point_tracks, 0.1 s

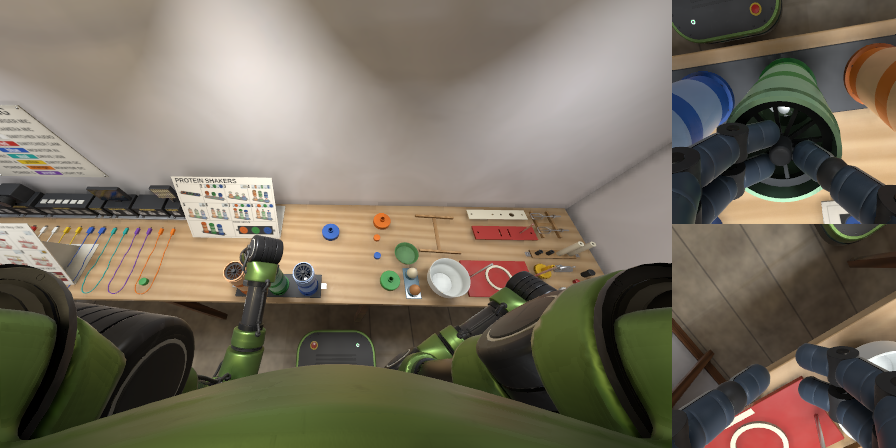R 519 301 703, 0 50 87, -88 -42 24, 16, tips 0 -17 145, 12 16 147, -12 16 147. L -245 167 798, 4 50 87, -96 -21 16, 9, tips 0 14 144, 12 -11 146, -12 -12 146. Base. Camera 968, 0 -51 -86
0: (529.2, 313.2, 0.599)
1: (506.5, 322.0, 0.698)
2: (494.3, 316.0, 0.707)
3: (0.000, -0.017, 0.145)
4: (0.012, 0.016, 0.147)
5: (-0.012, 0.016, 0.147)
10: (254.3, 257.5, 0.694)
11: (262.4, 268.9, 0.800)
12: (269.9, 270.8, 0.796)
13: (0.000, 0.014, 0.144)
14: (0.012, -0.011, 0.146)
15: (-0.012, -0.012, 0.146)
base: (0.000, 0.000, 0.000)

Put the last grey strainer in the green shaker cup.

0: (529.2, 313.2, 0.599)
1: (506.5, 322.0, 0.698)
2: (494.3, 316.1, 0.707)
3: (0.000, -0.018, 0.146)
10: (254.1, 257.3, 0.694)
11: (261.8, 268.6, 0.800)
12: (270.3, 270.8, 0.795)
13: (0.000, 0.016, 0.144)
14: (0.012, -0.013, 0.146)
15: (-0.012, -0.013, 0.146)
